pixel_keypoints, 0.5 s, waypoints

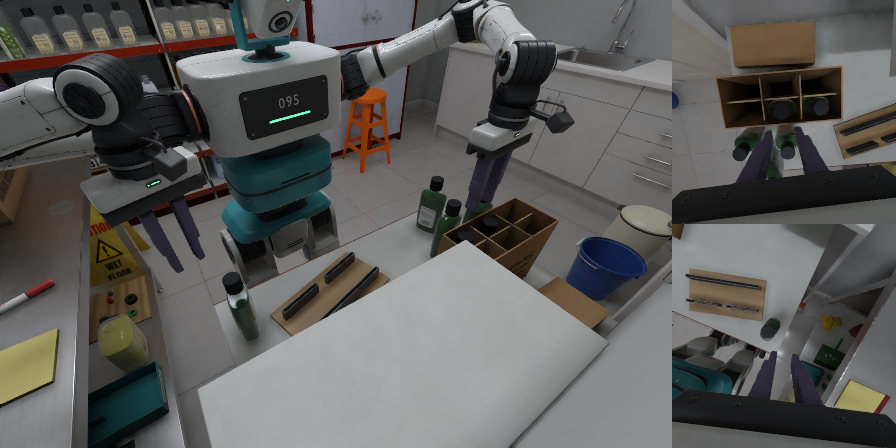R -243 54 487, 2 76 65, -67 49 -55, 26. L 303 -51 630, 3 76 65, -82 39 -42, 40. Base. Camera 586, -2 -76 -65

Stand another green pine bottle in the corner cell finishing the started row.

R320458500 L636369558611455544631436559
